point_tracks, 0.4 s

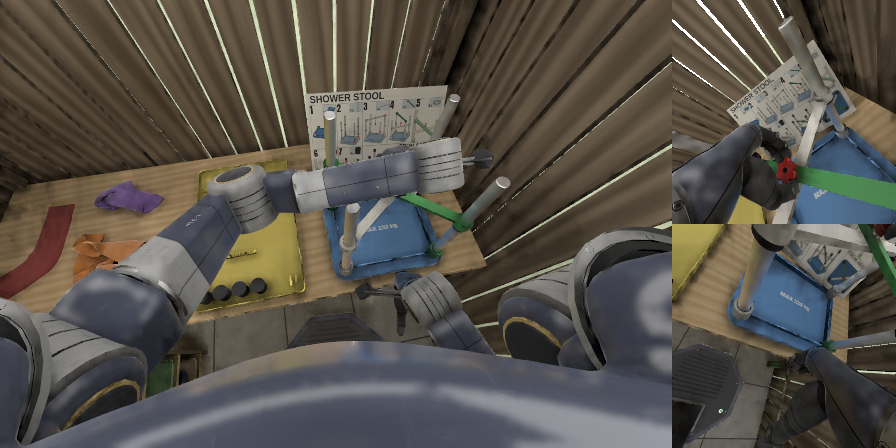R 153 198 614, 3 76 65, 16 -65 75, 96, tips 15 -12 123, 21 106 124, 4 106 125, -13 107 122, -28 104 102. L 141 -94 598, 1 44 90, 16 89 -43, 31, tips 15 -23 124, 24 -69 125, 7 -69 125, -10 -40 66, -21 -39 60. Base. Head -6 64. Camera 1566, 0 -44 -90
0: (406.7, 274.3, 0.536)
1: (399.6, 328.9, 0.571)
2: (398.4, 285.8, 0.657)
3: (0.015, -0.012, 0.123)
4: (0.021, 0.106, 0.124)
5: (0.004, 0.106, 0.125)
6: (-0.013, 0.107, 0.122)
7: (-0.028, 0.104, 0.102)
10: (408.3, 146.4, 0.490)
11: (398.5, 191.9, 0.587)
12: (392.8, 174.0, 0.609)
13: (0.015, -0.023, 0.124)
14: (0.024, -0.069, 0.125)
15: (0.007, -0.069, 0.125)
16: (-0.010, -0.040, 0.066)
17: (-0.021, -0.039, 0.060)
base: (0.000, 0.000, 0.000)
head: (-0.108, 1.116)

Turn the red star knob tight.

0: (406.5, 274.3, 0.536)
1: (399.4, 328.9, 0.571)
2: (398.2, 285.8, 0.657)
10: (408.2, 147.0, 0.491)
11: (396.4, 189.2, 0.592)
12: (393.7, 177.3, 0.606)
13: (0.016, -0.033, 0.122)
14: (0.023, -0.064, 0.124)
15: (0.006, -0.063, 0.123)
16: (-0.010, -0.040, 0.064)
17: (-0.021, -0.039, 0.058)
head: (-0.106, 1.114)
